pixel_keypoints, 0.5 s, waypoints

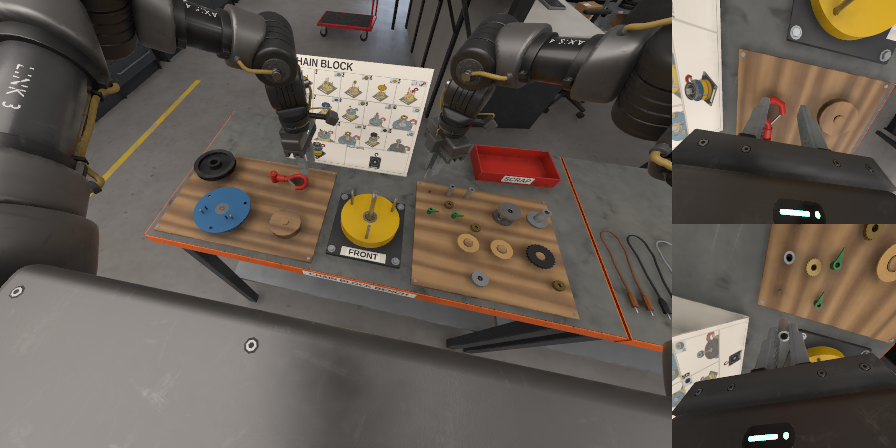R 261 -152 644, 0 51 86, 30 82 -49, 15. L -77 -164 654, 12 54 83, -24 83 -50, 40. Base. Camera 589, 0 -52 -86

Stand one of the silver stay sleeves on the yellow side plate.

R561353392547409408552421412 L433364597439425589446404585 B500500500
